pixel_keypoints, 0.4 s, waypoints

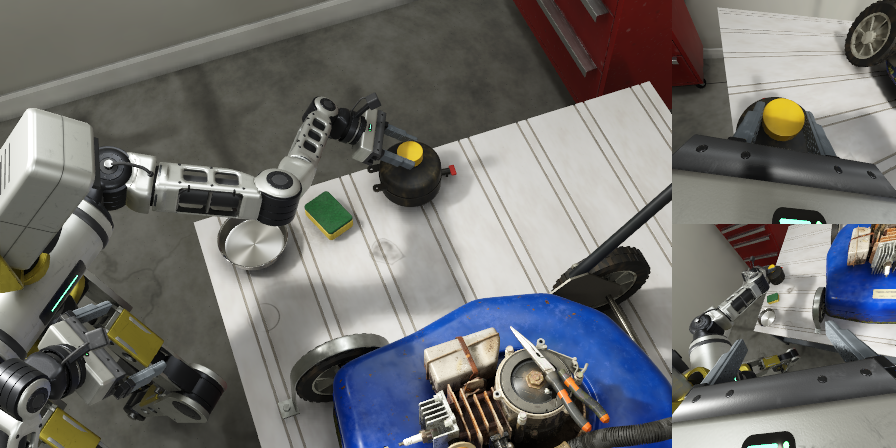R -294 164 1443, 49 -20 85, 69 68 -24, 110. L 154 -151 2126, 89 33 32, -12 84 -53, 53. Camera 1823, -7 -55 -83

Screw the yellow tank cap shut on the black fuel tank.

R237707501268620501325716501 L527349515565415510577383505
